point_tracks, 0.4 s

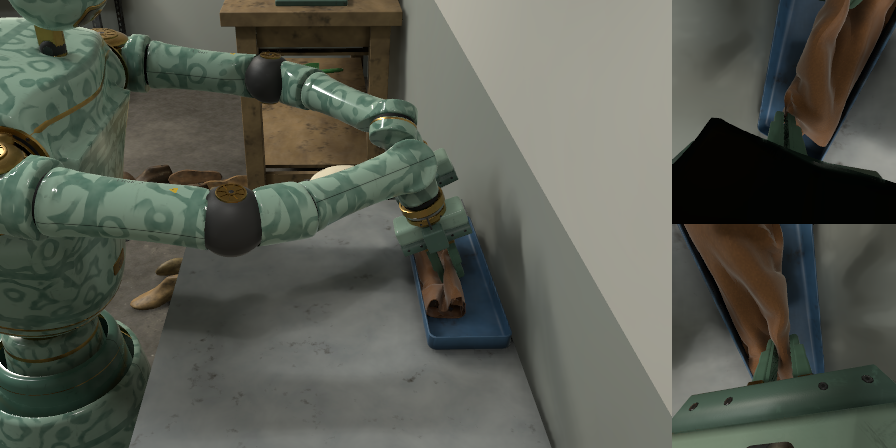R 187 78 1100, 39 77 50, 92 -34 -18, 17. L 194 -10 1210, 48 74 47, -88 42 22, 3. Base. Camera 704, 0 -84 -54
0: (426.0, 213.1, 1.040)
1: (438.7, 274.2, 1.104)
2: (460.3, 266.7, 1.097)
10: (414.9, 165.5, 1.153)
11: (437.0, 220.3, 1.212)
12: (448.9, 214.8, 1.207)
base: (0.000, 0.000, 0.000)

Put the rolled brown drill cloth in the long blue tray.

0: (432.6, 216.2, 1.044)
1: (448.1, 275.7, 1.107)
2: (464.0, 270.2, 1.102)
10: (420.6, 174.7, 1.164)
11: (442.7, 228.4, 1.223)
12: (454.2, 223.0, 1.218)
